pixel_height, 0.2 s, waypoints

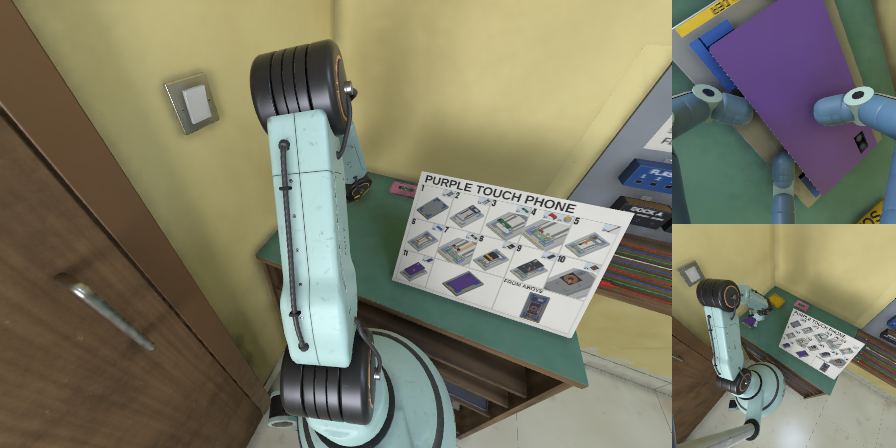R -62 577 604, -42 89 20, -4 -23 97, 47, tips 0 -32 132, 27 16 132, -28 15 132. Base. Head -97 43. Camera 599, 0 68 73, 100 0 0

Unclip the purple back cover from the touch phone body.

R316227021505501510501t500500502i501500500m500501501 B500500500
